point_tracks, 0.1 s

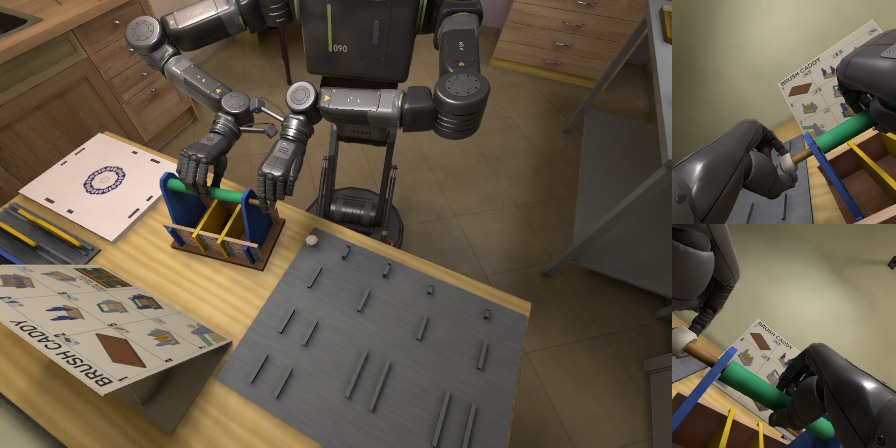R -288 -62 691, -23 95 21, -23 15 -96, 20, tips 9 7 125, 20 41 115, 5 43 111, -10 43 111, -24 50 106. L -143 -46 684, -20 82 53, 25 -48 84, 13, tips 16 -27 125, 16 -66 125, 6 -45 63, -10 -43 56, -22 -42 50. Base. Camera 720, -1 -57 -82
0: (211.2, 139.5, 0.666)
1: (208.5, 194.2, 0.710)
2: (196.8, 195.4, 0.672)
3: (0.009, 0.007, 0.125)
4: (0.020, 0.041, 0.115)
5: (0.005, 0.043, 0.111)
6: (-0.010, 0.043, 0.111)
7: (-0.024, 0.050, 0.106)
10: (274.2, 149.0, 0.620)
11: (271.8, 198.5, 0.698)
12: (265.2, 205.0, 0.670)
13: (0.016, -0.027, 0.125)
14: (0.016, -0.066, 0.125)
15: (0.006, -0.045, 0.063)
16: (-0.010, -0.043, 0.056)
17: (-0.022, -0.042, 0.050)
base: (0.000, 0.000, 0.000)

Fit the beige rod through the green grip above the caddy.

0: (211.3, 139.5, 0.667)
1: (206.5, 194.4, 0.703)
2: (199.2, 195.2, 0.679)
3: (0.008, 0.025, 0.125)
4: (0.020, 0.036, 0.110)
5: (0.005, 0.037, 0.106)
6: (-0.010, 0.041, 0.110)
10: (271.4, 148.5, 0.622)
11: (268.0, 199.3, 0.694)
12: (263.9, 203.2, 0.677)
13: (0.017, -0.047, 0.119)
14: (0.018, -0.047, 0.119)
